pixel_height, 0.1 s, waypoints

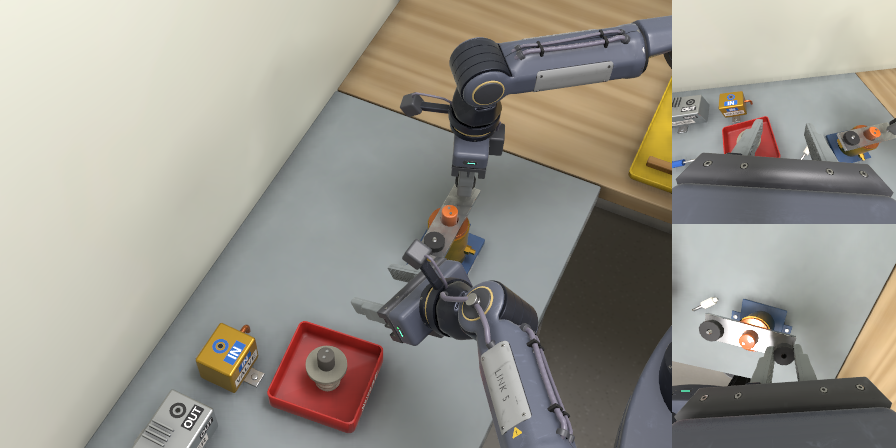R 153 1160 913, -1 100 0, 13 0 99, 27. L 22 1103 689, -57 60 56, 70 0 72, 60. Camera 1291, -3 81 58, 100 3 0

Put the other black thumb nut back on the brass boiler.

R463179129500502500473 L379288188
